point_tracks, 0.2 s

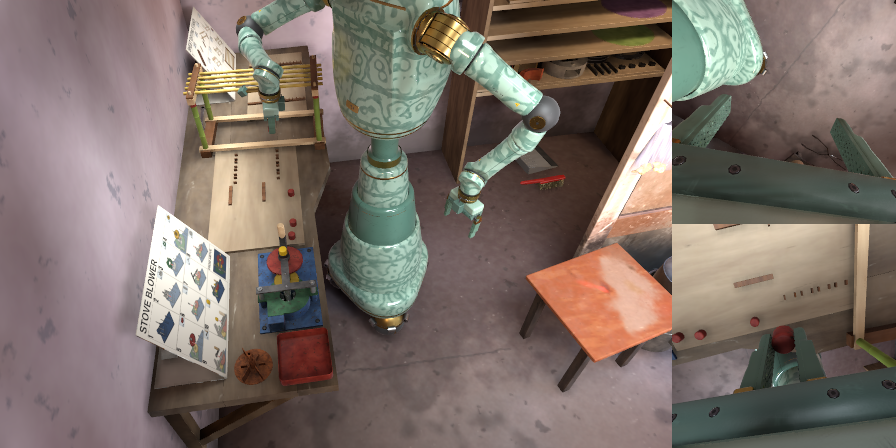R -211 -321 1615, -5 60 80, -13 -80 59, 23. L 416 -4 1651, -3 68 73, 54 62 -56, 110. Base. Camera 2020, -4 -68 -73
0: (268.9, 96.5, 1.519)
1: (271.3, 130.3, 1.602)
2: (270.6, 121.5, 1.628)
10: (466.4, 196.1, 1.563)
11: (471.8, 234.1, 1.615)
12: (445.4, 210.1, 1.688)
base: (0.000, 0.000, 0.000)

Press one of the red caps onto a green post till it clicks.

0: (246.8, 95.2, 1.514)
1: (250.8, 126.4, 1.605)
2: (253.2, 122.4, 1.616)
10: (466.4, 196.1, 1.564)
11: (471.8, 234.0, 1.615)
12: (445.4, 210.0, 1.688)
